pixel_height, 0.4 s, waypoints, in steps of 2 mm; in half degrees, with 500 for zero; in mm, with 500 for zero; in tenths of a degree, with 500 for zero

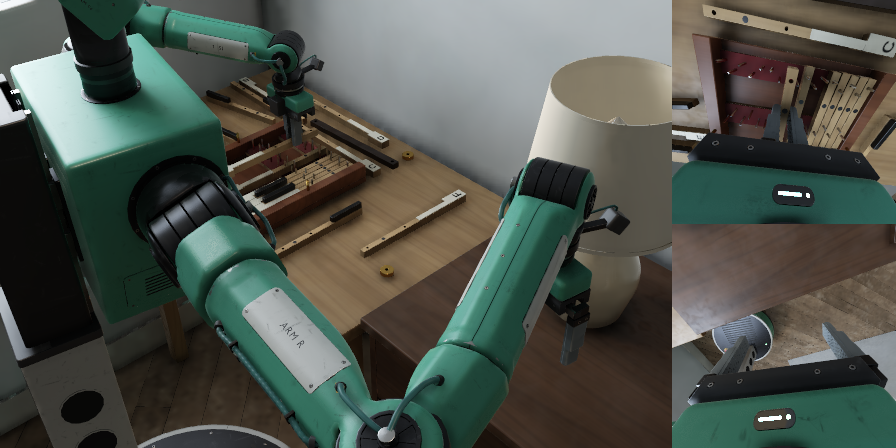R 217 765 762, 0 100 0, 49 0 -87, 110. L -145 965 1569, 0 100 0, 63 0 -77, 11. Base. Camera 1824, -3 61 79, 100 5 0

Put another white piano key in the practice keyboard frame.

R536324529500500500500 L294140426499500501489 B500500500
